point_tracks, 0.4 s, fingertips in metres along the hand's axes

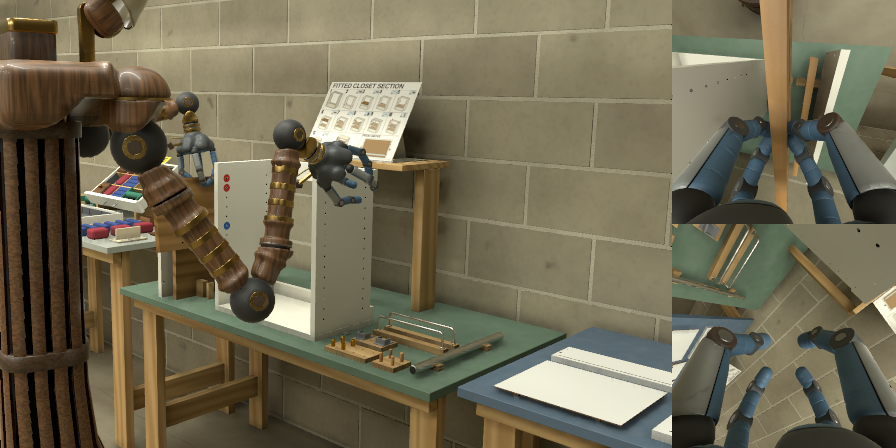R 70 -105 2091, 66 40 64, 38 -91 18, 59, tips 0 -39 179, 40 0 179, 0 40 178, -40 0 179. L -474 -145 2722, 17 98 7, -98 17 -8, 19, tips 0 17 175, 19 -9 177, 7 -22 178, -14 4 174. Base. Camera 726, 2 -99 -16
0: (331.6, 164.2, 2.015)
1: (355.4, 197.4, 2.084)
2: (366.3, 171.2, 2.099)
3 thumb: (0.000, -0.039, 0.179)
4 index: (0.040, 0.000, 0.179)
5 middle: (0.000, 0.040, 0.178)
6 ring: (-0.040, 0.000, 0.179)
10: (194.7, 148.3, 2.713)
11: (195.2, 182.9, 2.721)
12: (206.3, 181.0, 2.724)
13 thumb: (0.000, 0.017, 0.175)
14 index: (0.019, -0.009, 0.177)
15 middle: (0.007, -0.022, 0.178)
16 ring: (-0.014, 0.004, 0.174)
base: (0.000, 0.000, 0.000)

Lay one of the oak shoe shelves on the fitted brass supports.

0: (316.4, 150.1, 2.084)
1: (353.7, 175.9, 2.117)
2: (357.1, 149.5, 2.142)
3 thumb: (0.000, -0.040, 0.178)
10: (169.9, 132.3, 2.672)
11: (177.0, 166.3, 2.671)
12: (183.7, 164.3, 2.674)
13 thumb: (0.000, -0.002, 0.163)
14 index: (-0.010, 0.008, 0.157)
15 middle: (0.000, -0.008, 0.170)
16 ring: (0.008, -0.006, 0.159)
